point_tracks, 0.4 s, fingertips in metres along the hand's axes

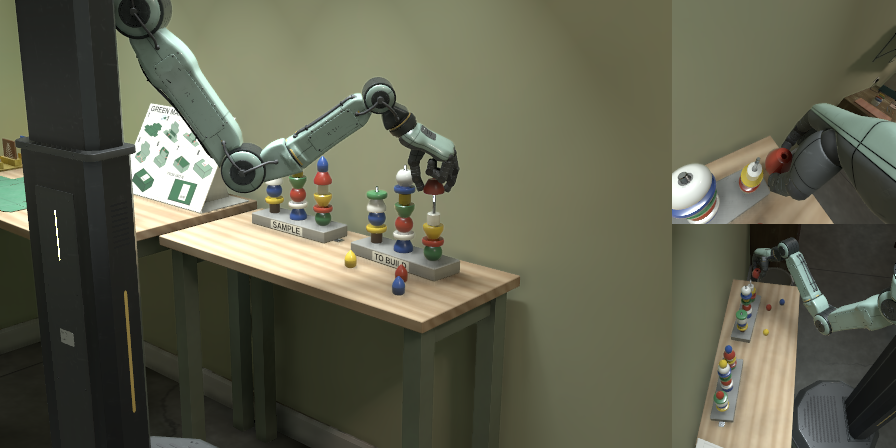R 230 -91 2092, 5 86 52, 99 5 -16, 27, tips 20 24 148, 20 86 150, 8 54 76, -13 51 67. Camera 738, 0 -96 -28
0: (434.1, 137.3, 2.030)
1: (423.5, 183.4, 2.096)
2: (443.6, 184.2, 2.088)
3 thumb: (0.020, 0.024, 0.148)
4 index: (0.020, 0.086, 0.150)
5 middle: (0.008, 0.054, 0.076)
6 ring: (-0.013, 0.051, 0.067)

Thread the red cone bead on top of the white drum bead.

0: (435.0, 136.2, 2.044)
1: (427.3, 182.2, 2.109)
2: (440.7, 182.8, 2.104)
3 thumb: (0.021, 0.043, 0.144)
4 index: (0.022, 0.068, 0.146)
6 ring: (-0.013, 0.051, 0.068)
